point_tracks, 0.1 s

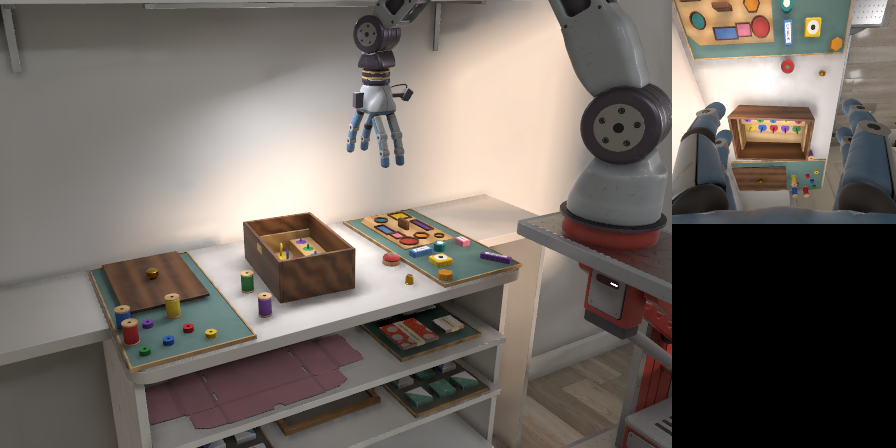R 84 -157 1357, 0 94 35, 47 31 -83, 126, tips 18 -74 147, 18 74 147, -18 74 147, -18 -74 147. Base. Camera 601, 0 -94 -35
0: (374.6, 96.8, 1.315)
1: (356.8, 144.9, 1.417)
2: (391.4, 159.3, 1.296)
3: (0.018, -0.074, 0.147)
4: (0.018, 0.074, 0.147)
5: (-0.018, 0.074, 0.147)
6: (-0.018, -0.074, 0.147)
base: (0.000, 0.000, 0.000)

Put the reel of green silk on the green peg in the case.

0: (374.4, 96.9, 1.314)
1: (356.6, 145.0, 1.417)
2: (391.2, 159.4, 1.296)
base: (0.058, 0.001, -0.002)
